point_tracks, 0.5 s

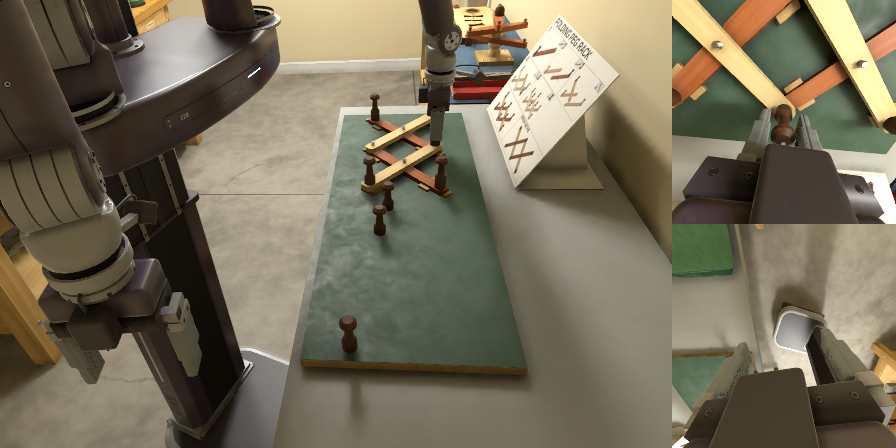R -202 144 497, 7 79 61, -100 8 1, 94. L 244 -227 1161, 7 79 61, 16 -62 77, 36. Base. Camera 633, -7 -79 -61
0: (98.7, 278.8, 0.423)
1: (195.6, 357.1, 0.496)
2: (86.9, 365.5, 0.497)
10: (438.6, 82.3, 1.088)
11: (435.2, 124.7, 1.183)
12: (435.2, 135.3, 1.140)
base: (0.000, 0.000, 0.000)

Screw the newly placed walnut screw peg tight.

0: (98.5, 279.0, 0.423)
1: (195.6, 357.1, 0.496)
2: (86.9, 365.6, 0.497)
10: (438.7, 82.3, 1.087)
11: (431.8, 124.7, 1.183)
12: (438.7, 135.1, 1.139)
